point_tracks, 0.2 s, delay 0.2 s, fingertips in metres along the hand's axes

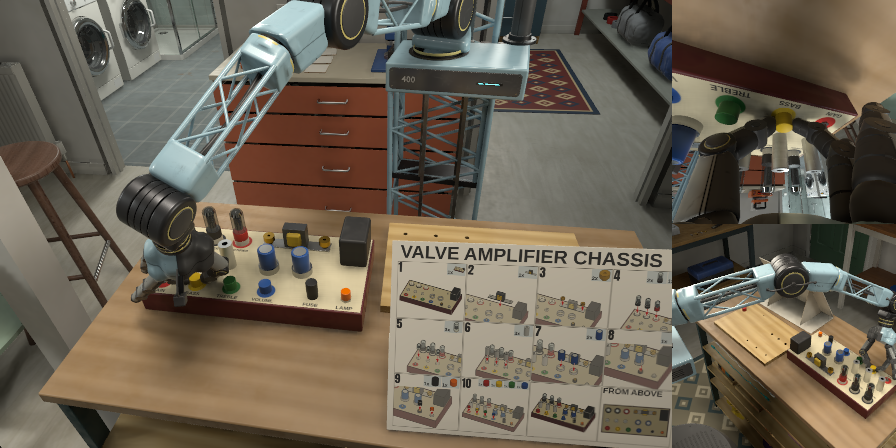R -279 105 917, -8 45 89, -99 7 -12, 17, tips 0 -21 175, 30 108 170, 0 19 177, -30 94 176. Base. Camera 708, -5 -79 -61
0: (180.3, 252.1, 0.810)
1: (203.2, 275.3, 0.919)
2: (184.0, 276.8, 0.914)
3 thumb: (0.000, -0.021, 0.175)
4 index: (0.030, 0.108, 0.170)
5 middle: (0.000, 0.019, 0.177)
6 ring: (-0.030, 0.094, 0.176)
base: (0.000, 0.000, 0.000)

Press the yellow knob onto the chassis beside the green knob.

0: (179.7, 252.9, 0.810)
1: (199.1, 276.2, 0.918)
2: (187.4, 277.2, 0.916)
3 thumb: (0.000, 0.007, 0.162)
5 middle: (0.000, -0.025, 0.152)
6 ring: (-0.030, 0.095, 0.176)
